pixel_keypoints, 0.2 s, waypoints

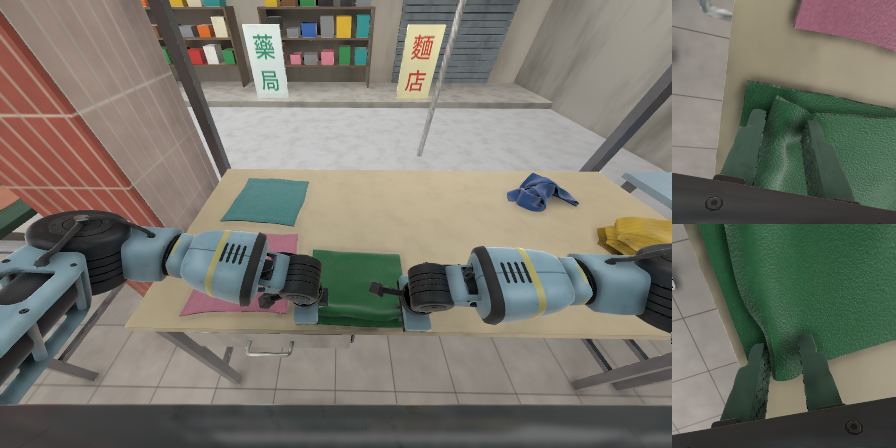R 168 226 580, 1 54 84, 2 -84 54, 24. L -62 215 586, 0 55 83, 1 -83 55, 30. Base. Head 0 45. Camera 1397, 0 -71 -71

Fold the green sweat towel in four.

R578612491567653480562610505 L470602492476602504475645484 B500500500 E500500
